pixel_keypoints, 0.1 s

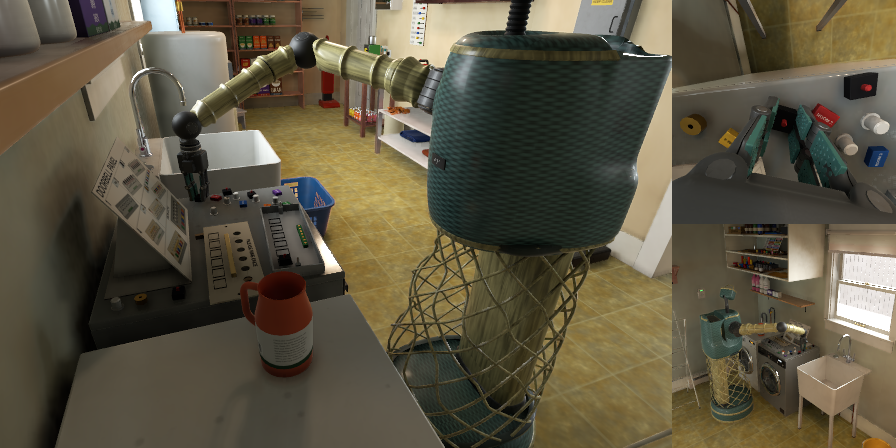R -463 -103 1334, 0 88 48, 100 3 -6, 25. Base. Camera 573, 1 -88 -47

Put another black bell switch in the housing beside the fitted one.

R357394488360445488366446489 B500500500
